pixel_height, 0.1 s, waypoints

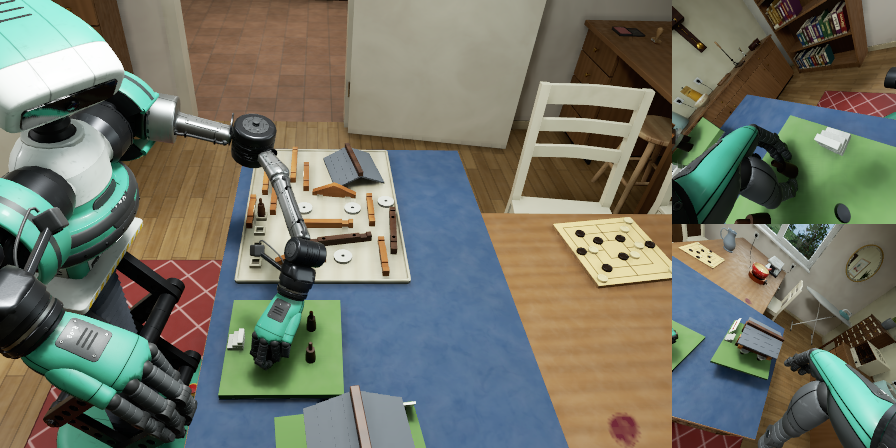R -204 514 309, 0 100 0, 99 0 -13, 96, tips 15 -12 123, 21 106 124, 4 106 125, -13 107 122, -28 104 102. L -106 874 633, -2 100 -3, 48 3 88, 28, tips 15 -26 124, 23 -69 126, 6 -68 125, -10 -41 65, -22 -40 58. Base. Camera 915, 2 64 76, 100 -3 0

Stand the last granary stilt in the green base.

R133398401500500501500 L270350045501500499501t500501500i500499500m500499500r500500501l500500502 B500499500
